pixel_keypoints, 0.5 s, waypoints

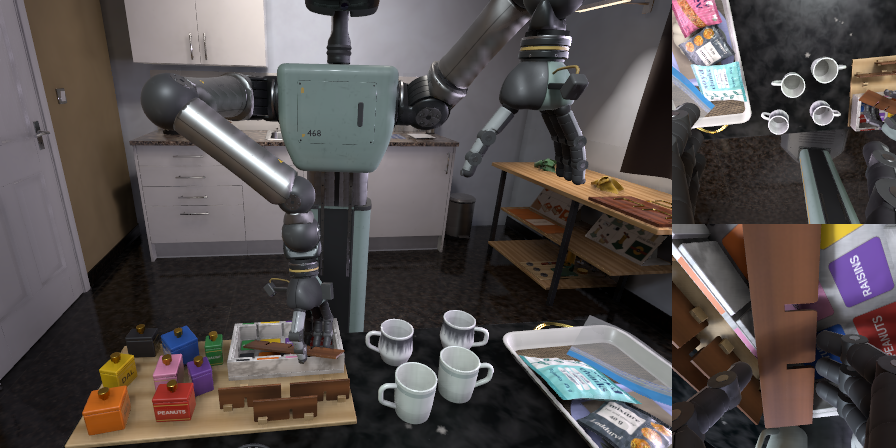R -53 249 772, 7 100 6, 34 -8 94, 52, tips 0 -36 145, 23 34 147, 0 34 147, -23 34 147. L 273 -82 565, -2 93 36, -100 -4 3, 126, tips 0 76 145, 23 -74 147, 0 -74 147, -23 -74 147. Base. Camera 1322, 2 -93 -35

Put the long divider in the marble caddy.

R469594500466690508479673493t500508499i500495500m500495500r500495500 L699287500632413500732418500 B500500500
